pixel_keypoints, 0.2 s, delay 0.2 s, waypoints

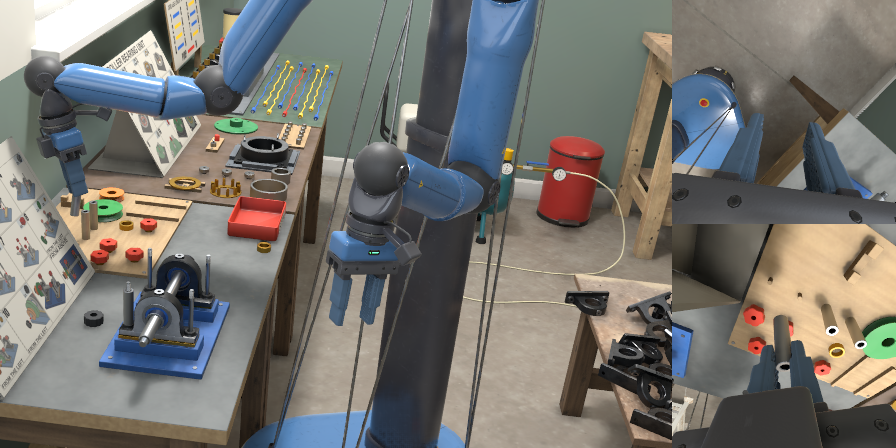R -503 -71 1727, 14 90 42, -54 -29 79, 16. L 24 132 1303, -17 94 30, -89 -1 -46, 40. Base. Camera 832, 9 -91 -41

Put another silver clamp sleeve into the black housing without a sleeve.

R251334455256427462247425448 L530520500496635500532633500 B500500500
